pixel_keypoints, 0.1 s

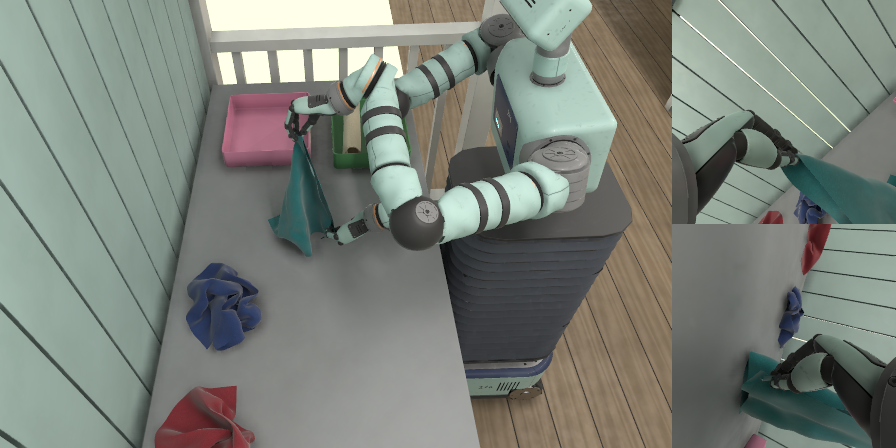R -6 19 1267, -50 -5 87, -76 51 -41, 0, tips 12 34 105, 18 42 105, 3 40 107. L -79 -184 1082, -33 61 72, 94 20 26, 0, tips 13 -33 106, 18 -40 105, 4 -41 106. Base. Camera 1067, -2 -65 -76

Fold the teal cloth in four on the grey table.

R528509497506504500497513497t501514495i498492497m501494497 L478294500466366501454361499t501490498i499505498m500504498 B500500500
